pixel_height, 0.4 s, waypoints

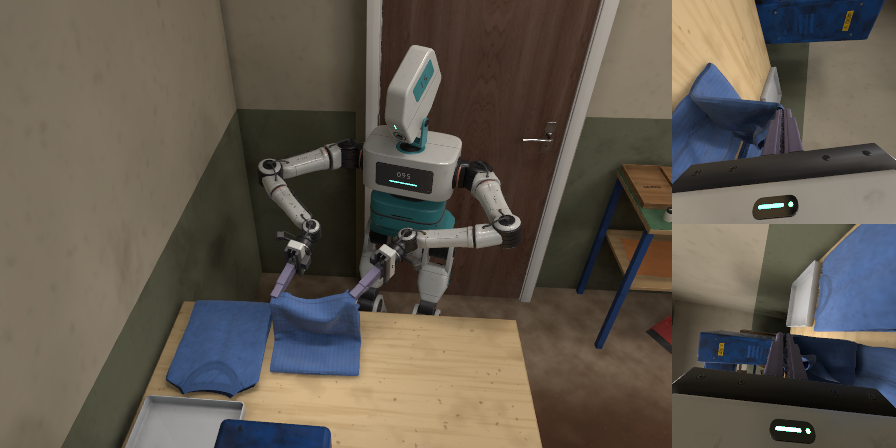R -211 1179 1113, -40 23 -89, 2 97 24, 4. L 26 1166 1098, -67 20 -71, -3 -97 -24, 3. Base. Camera 1387, -2 63 78, 100 3 0

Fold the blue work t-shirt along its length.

R271296244508500499498 L353296258508500500497 B500500500
